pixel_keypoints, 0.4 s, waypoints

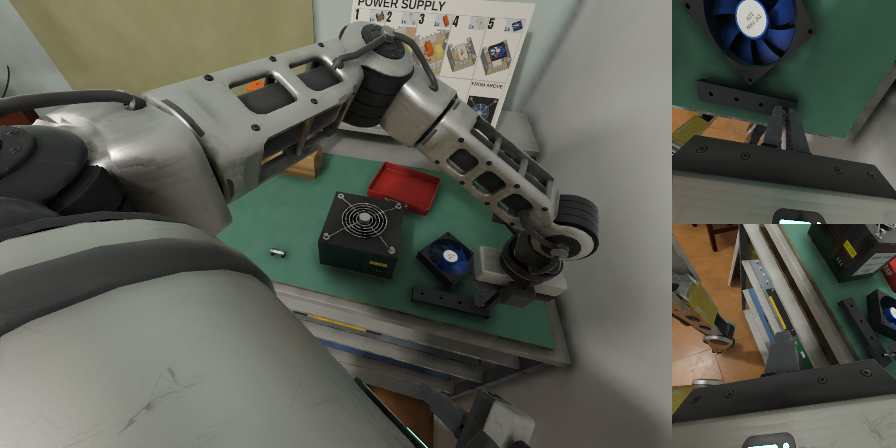R 142 259 404, -43 -10 90, 45 -88 12, 0. L 267 135 474, 0 63 78, 97 19 -16, 7. Base. Head 44 51. Camera 506, 0 -63 -78

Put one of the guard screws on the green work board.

R671856500588763499595740501 L679566522650617519639614517 B500500500 E500500
